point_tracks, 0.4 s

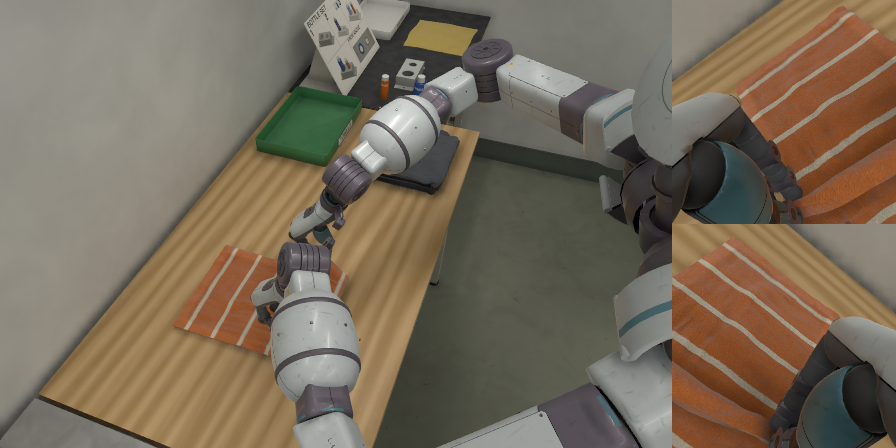R -41 82 1385, 22 74 64, -94 -1 34, 0, tips 19 43 154, 26 62 155, 6 62 154. L -106 218 1245, 22 75 62, 90 9 -43, 0, tips 22 -44 154, 31 -65 156, 5 -62 155. Base. Camera 1136, 0 -71 -70
0: (305.4, 220.3, 1.309)
1: (322.0, 257.0, 1.382)
2: (314.3, 256.7, 1.389)
3: (0.019, 0.043, 0.154)
4: (0.026, 0.062, 0.155)
5: (0.006, 0.062, 0.154)
10: (270.5, 285.3, 1.170)
11: (290.6, 323.7, 1.240)
12: (282.7, 322.1, 1.249)
13: (0.022, -0.044, 0.154)
14: (0.031, -0.065, 0.156)
15: (0.005, -0.062, 0.155)
base: (0.000, 0.000, 0.000)

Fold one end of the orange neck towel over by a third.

0: (287.4, 223.9, 1.338)
1: (308.5, 259.2, 1.407)
2: (301.1, 259.5, 1.415)
3: (0.024, 0.071, 0.143)
4: (0.029, 0.045, 0.147)
5: (0.007, 0.054, 0.150)
10: (251.5, 286.9, 1.201)
11: (275.8, 324.8, 1.265)
12: (268.4, 323.8, 1.275)
13: (0.024, -0.073, 0.144)
14: (0.029, -0.048, 0.148)
15: (0.007, -0.052, 0.150)
